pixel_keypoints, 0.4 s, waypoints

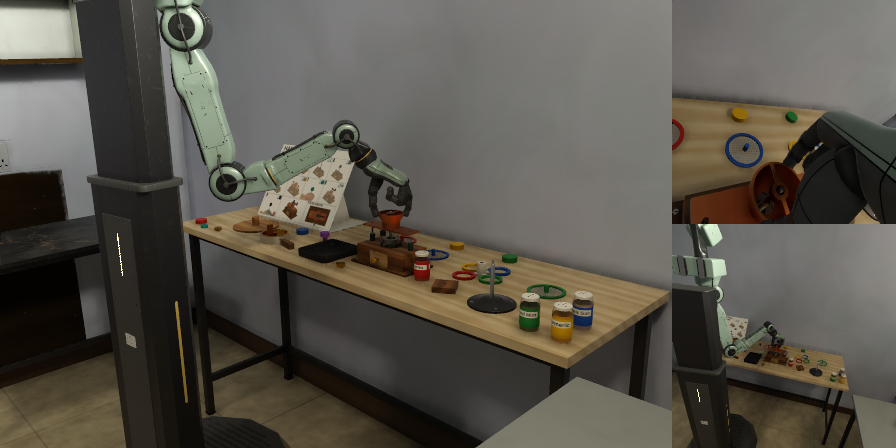R 157 -36 1762, 3 94 35, 100 -2 -3, 45, tips 20 12 149, 20 98 150, 8 54 76, -14 52 67. Base. Camera 1391, -3 -97 -25

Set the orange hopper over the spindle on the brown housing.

R554425502545485501562485502t501527496i502473496m500500500r500500500 B500500500
